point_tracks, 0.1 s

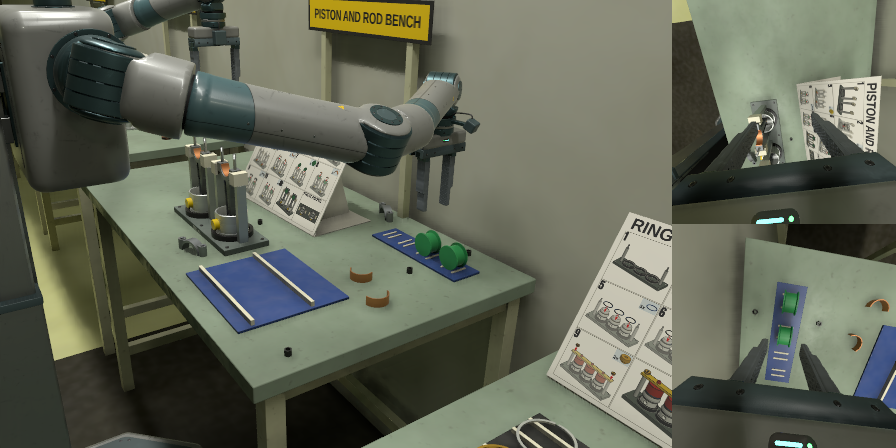R 224 -50 1347, -1 92 39, -83 21 -52, 59. L -327 -371 1612, -1 93 38, 82 -21 54, 100. Base. Camera 604, 1 -92 -38
0: (436.2, 150.9, 1.301)
1: (444.7, 198.1, 1.368)
2: (419.4, 204.7, 1.327)
10: (213.6, 43.6, 1.567)
11: (236.1, 87.0, 1.645)
12: (196.0, 90.7, 1.580)
base: (0.000, 0.000, 0.000)

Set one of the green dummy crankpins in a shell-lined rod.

0: (435.6, 155.4, 1.305)
1: (444.0, 202.3, 1.372)
2: (418.8, 208.9, 1.331)
10: (213.6, 43.6, 1.567)
11: (236.2, 87.1, 1.645)
12: (196.0, 90.8, 1.580)
